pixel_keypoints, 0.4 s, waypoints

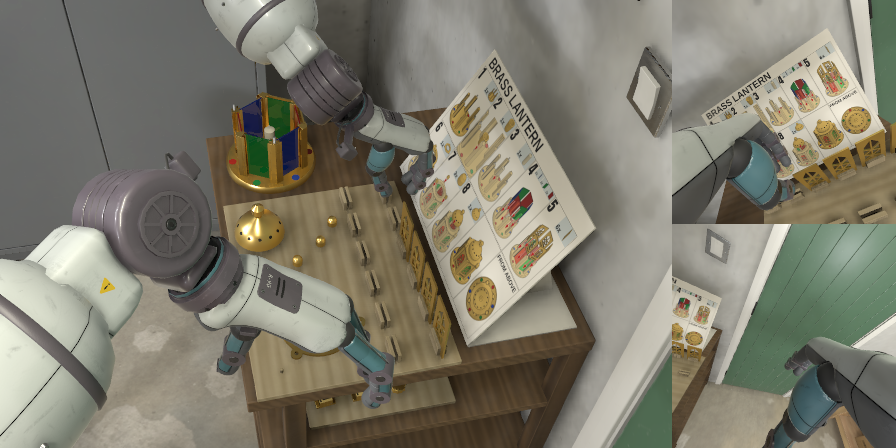R -35 142 778, -2 66 75, 99 11 -7, 119, tips 21 -14 152, 30 130 154, 6 130 155. L 104 -66 1324, 1 64 76, -95 24 -18, 22, tips 21 -37 153, 30 -80 155, 6 -79 155. Base. Camera 1109, 2 -66 -75

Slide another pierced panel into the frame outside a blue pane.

R462607501394703501534728501t500500500m500500500 L577377489559460490587452488t500501501i500500500m500500500 B500500500
